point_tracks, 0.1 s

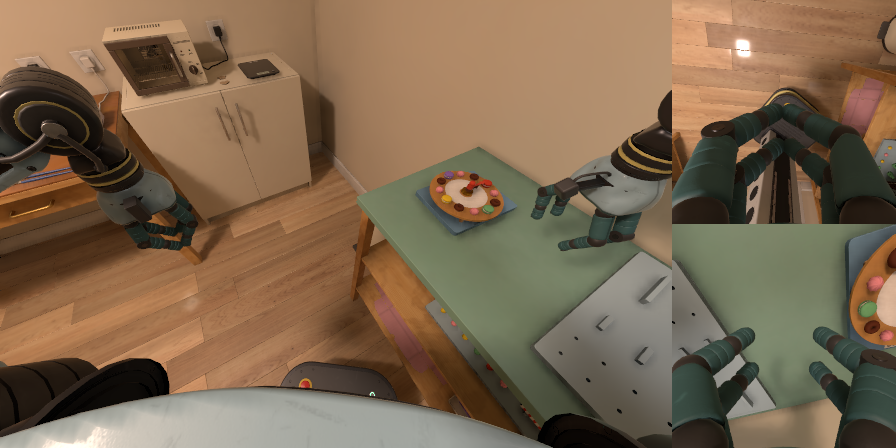R 394 3 389, 10 58 81, -16 -79 58, 50, tips 18 -33 131, 19 33 131, -19 32 131, -19 -33 131. L -284 20 403, 1 61 80, 83 -45 33, 0, tips 18 5 130, 19 -8 130, -19 -7 131, -19 7 131. Base. Camera 455, 0 -61 -80
0: (628.0, 172.6, 0.292)
1: (577.8, 241.9, 0.369)
2: (547.4, 209.7, 0.409)
3: (0.018, -0.033, 0.131)
4: (0.019, 0.033, 0.131)
5: (-0.019, 0.032, 0.131)
6: (-0.019, -0.033, 0.131)
10: (127.3, 184.7, 0.308)
11: (182.9, 231.6, 0.407)
12: (171.1, 236.7, 0.400)
13: (0.018, 0.005, 0.130)
14: (0.019, -0.008, 0.130)
15: (-0.019, -0.007, 0.131)
16: (-0.019, 0.007, 0.131)
base: (0.000, 0.000, 0.000)

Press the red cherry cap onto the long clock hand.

0: (632.4, 176.9, 0.288)
1: (581.7, 246.8, 0.364)
2: (550.0, 214.0, 0.406)
4: (0.019, 0.034, 0.131)
5: (-0.019, 0.033, 0.131)
6: (-0.019, -0.032, 0.131)
10: (127.4, 184.7, 0.308)
11: (182.9, 231.5, 0.407)
12: (171.1, 236.7, 0.400)
13: (0.018, 0.004, 0.130)
14: (0.019, -0.004, 0.129)
15: (-0.019, -0.003, 0.129)
16: (-0.019, 0.003, 0.129)
